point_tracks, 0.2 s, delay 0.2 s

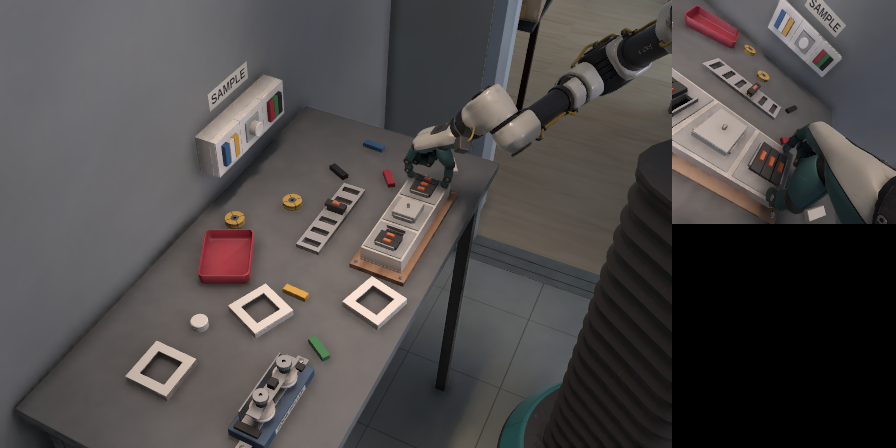R 190 -97 1539, 0 73 68, -89 -31 33, 39, tips 15 10 124, 15 83 125, 6 44 70, -10 40 63, -22 39 56. Base. Camera 1042, 0 -73 -68
0: (431.7, 128.9, 1.458)
1: (439.8, 180.4, 1.530)
2: (413.4, 172.3, 1.549)
3: (0.015, 0.010, 0.124)
4: (0.015, 0.083, 0.125)
5: (0.006, 0.044, 0.070)
6: (-0.010, 0.040, 0.063)
7: (-0.022, 0.039, 0.056)
base: (0.000, 0.000, 0.000)

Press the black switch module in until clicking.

0: (431.9, 122.1, 1.447)
1: (440.0, 174.3, 1.519)
2: (413.5, 166.2, 1.539)
4: (0.015, 0.084, 0.125)
5: (0.006, 0.044, 0.074)
6: (-0.010, 0.040, 0.066)
7: (-0.021, 0.039, 0.059)
